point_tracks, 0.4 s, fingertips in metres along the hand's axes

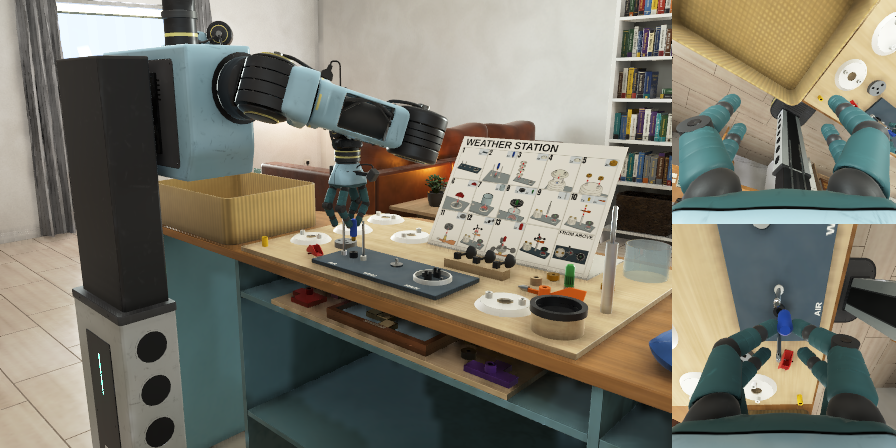R 27 -9 1394, 1 98 22, -72 16 -68, 9, tips 19 -11 130, 19 14 130, -19 24 131, -19 -23 131. L -299 -280 1629, 2 97 24, 97 5 -26, 91, tips 19 54 131, 19 -53 131, -19 -53 131, -19 53 131. Base. Camera 1292, -2 -97 -23
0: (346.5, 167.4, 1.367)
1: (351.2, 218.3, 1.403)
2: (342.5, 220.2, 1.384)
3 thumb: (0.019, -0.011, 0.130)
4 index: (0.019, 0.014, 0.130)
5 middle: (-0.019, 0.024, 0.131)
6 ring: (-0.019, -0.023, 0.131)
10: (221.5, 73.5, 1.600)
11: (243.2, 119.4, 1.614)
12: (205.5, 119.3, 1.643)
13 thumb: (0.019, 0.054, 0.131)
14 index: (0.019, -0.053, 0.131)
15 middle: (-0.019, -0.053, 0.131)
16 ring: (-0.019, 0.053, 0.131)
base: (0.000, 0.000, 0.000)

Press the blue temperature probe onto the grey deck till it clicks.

0: (345.7, 175.6, 1.381)
1: (349.6, 225.8, 1.415)
2: (343.4, 227.3, 1.402)
3 thumb: (0.019, 0.014, 0.116)
4 index: (0.019, -0.027, 0.099)
5 middle: (-0.019, 0.023, 0.131)
6 ring: (-0.019, -0.024, 0.131)
10: (221.3, 73.4, 1.599)
11: (243.2, 119.2, 1.613)
12: (205.4, 119.2, 1.642)
13 thumb: (0.019, 0.053, 0.131)
14 index: (0.019, -0.054, 0.131)
15 middle: (-0.019, -0.054, 0.131)
16 ring: (-0.019, 0.054, 0.131)
